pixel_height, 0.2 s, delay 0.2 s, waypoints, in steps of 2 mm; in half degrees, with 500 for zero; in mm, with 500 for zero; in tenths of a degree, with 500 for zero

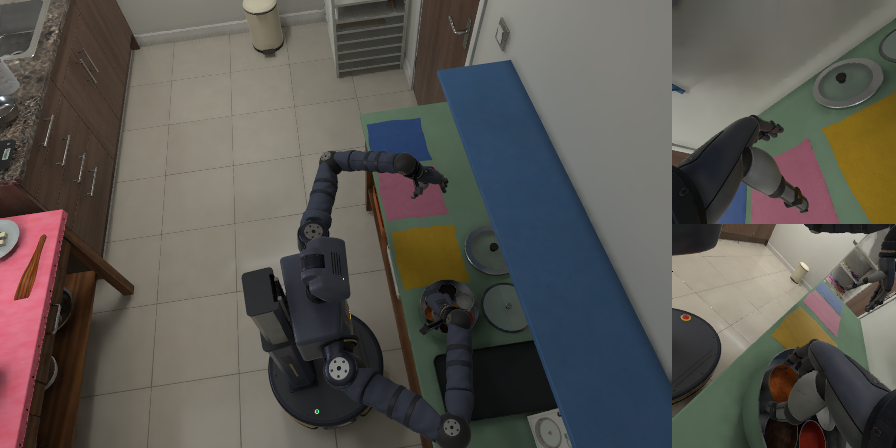R 242 1523 523, 0 100 0, -30 0 95, 37, tips 15 11 124, 15 81 125, 6 45 63, -10 43 56, -22 42 51. L 264 1425 954, 0 100 0, -97 0 -23, 96, tips 15 12 123, 21 -106 124, 4 -106 125, -13 -107 122, -28 -104 102. Base. Camera 2378, -5 86 50, 100 6 0

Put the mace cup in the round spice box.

R431313423500501501485t501514499i501487499m500499501r500500500l501499501 L428192476
